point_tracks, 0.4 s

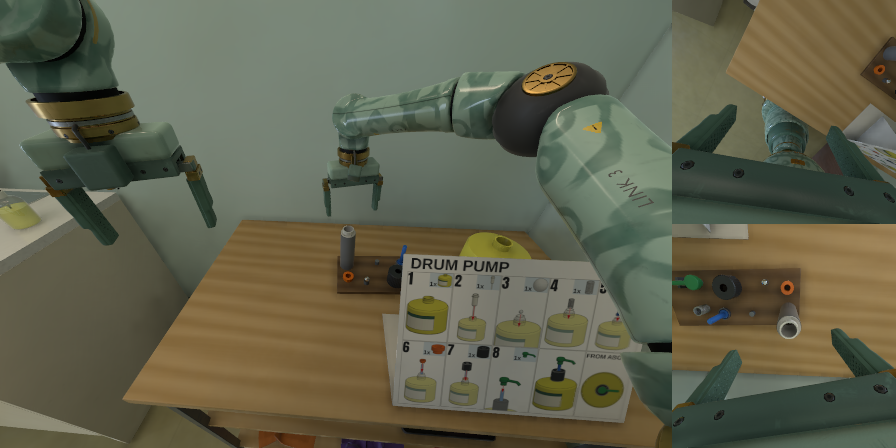R 41 -42 572, 2 80 60, -98 14 -15, 110. L -234 1 298, 0 79 61, 96 -18 23, 110. Base. Camera 546, 0 -79 -61
0: (352.2, 161.4, 0.499)
1: (375.3, 203.5, 0.581)
2: (325.9, 209.9, 0.562)
10: (101.7, 129.8, 0.224)
11: (212.3, 215.6, 0.313)
12: (100.8, 233.4, 0.283)
base: (0.000, 0.000, 0.000)

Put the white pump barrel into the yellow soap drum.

0: (348.1, 173.3, 0.519)
1: (360.9, 213.4, 0.598)
2: (333.7, 217.3, 0.587)
